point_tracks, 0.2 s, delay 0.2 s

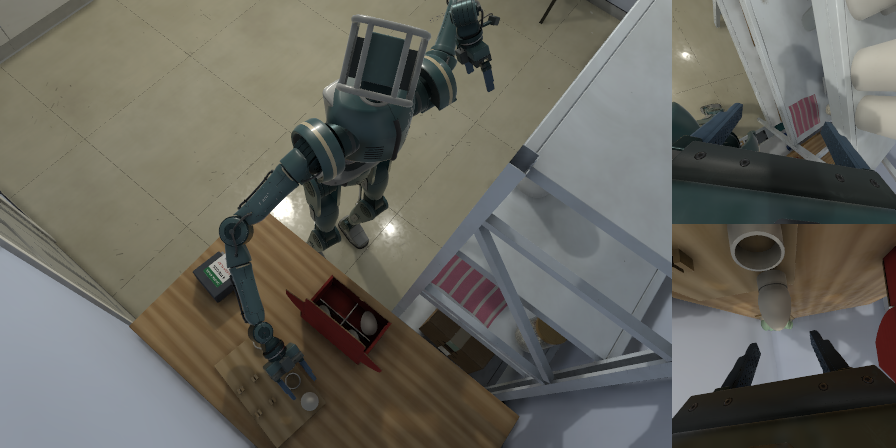R -100 480 1475, 57 80 18, 72 -59 36, 70. L 415 -423 1438, 39 61 69, 28 64 -72, 110. Base. Camera 1671, 7 -38 -92
0: (277.4, 354.4, 1.454)
1: (289.8, 395.9, 1.458)
2: (312.5, 374.4, 1.491)
10: (470.2, 40.9, 1.355)
11: (490.0, 86.5, 1.391)
12: (468.1, 67.3, 1.485)
base: (0.000, 0.000, 0.000)

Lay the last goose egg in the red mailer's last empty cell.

0: (275.4, 356.4, 1.483)
1: (286.2, 397.1, 1.491)
2: (309.7, 377.1, 1.516)
10: (470.2, 41.0, 1.355)
11: (490.1, 86.5, 1.392)
12: (468.2, 67.4, 1.485)
